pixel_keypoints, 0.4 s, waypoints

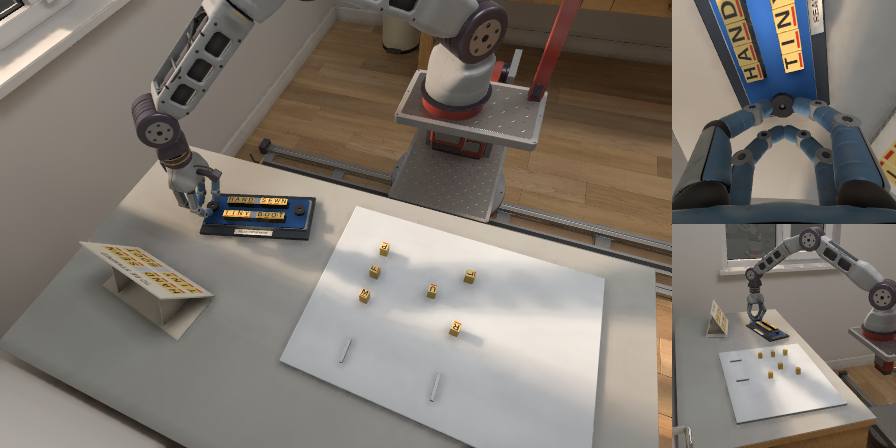R -309 -49 943, 9 56 82, -32 80 -51, 19, tips 18 -19 146, 18 17 146, -18 4 146, -18 -5 146. Camera 758, -8 -57 -82

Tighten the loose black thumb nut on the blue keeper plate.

R351414503375460496367471508t501529485i500461477m500463472r500537472
